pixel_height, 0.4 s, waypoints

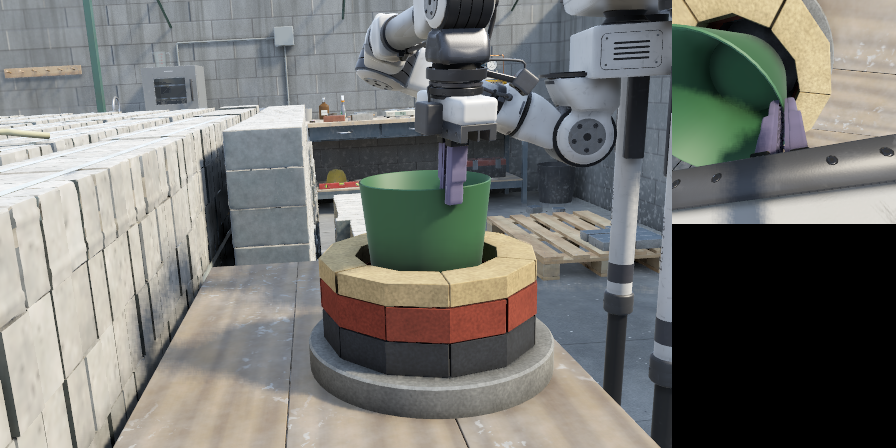R 135 135 750, -3 99 10, 33 11 -94, 4. Base. Camera 389, -1 22 98, 100 5 0

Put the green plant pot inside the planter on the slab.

R450242191500500500496 B500500500
